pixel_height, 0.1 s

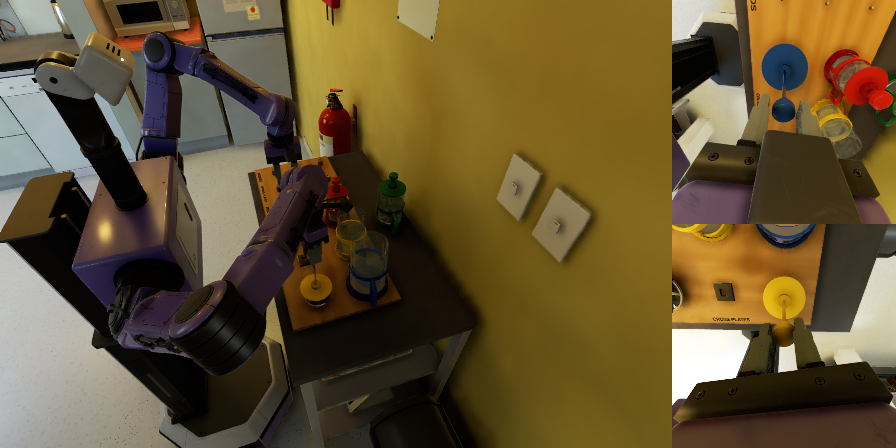R -76 632 542, -1 100 0, 48 0 -87, 26. L -159 606 809, 0 100 0, 98 0 19, 35. Base. Camera 818, -2 70 71, 100 3 0

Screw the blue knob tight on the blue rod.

R311253187499574499496 L287178212499481499501 B500500500
